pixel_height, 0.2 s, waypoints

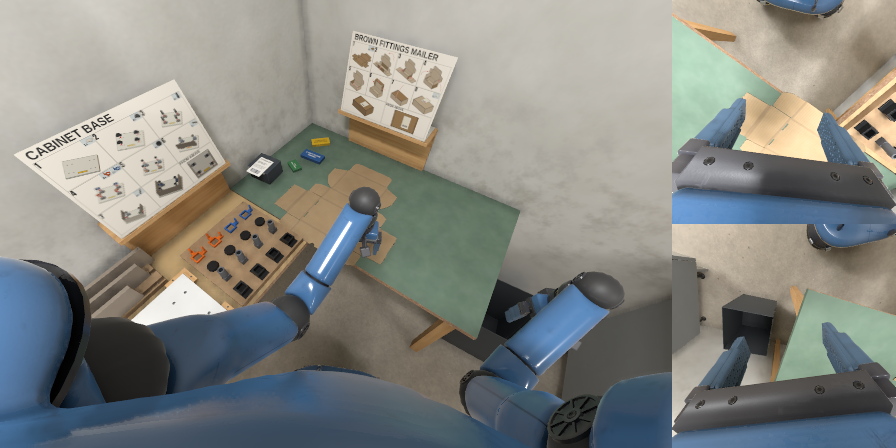R 538 730 188, 0 100 0, -99 0 14, 94. L 70 700 398, 0 100 0, -99 0 14, 94. Base. Head 8 55. Camera 915, 0 82 57, 100 0 0

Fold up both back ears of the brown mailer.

R529318185 L357247216 B533521467 E500500
